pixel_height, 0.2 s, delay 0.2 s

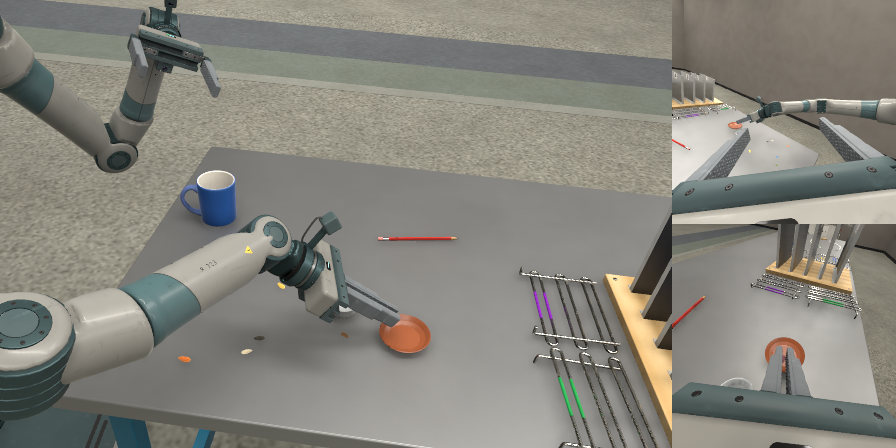R 125 648 649, 80 60 9, 11 0 -99, 7. L -271 400 997, 37 9 -92, -84 -38 -38, 128. Camera 703, 3 58 81, 100 -6 0

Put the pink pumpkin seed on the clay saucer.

R398318048500499500498 L179079303500500500500
